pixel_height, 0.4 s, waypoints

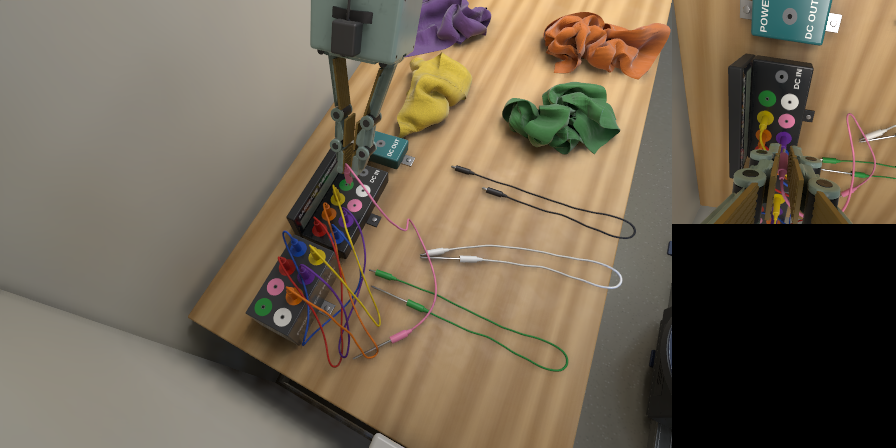R -42 465 375, -19 91 -37, 89 0 -46, 10. Base. Camera 615, -13 87 48, 99 14 0

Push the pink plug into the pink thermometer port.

R356179092501501500490 B500500500
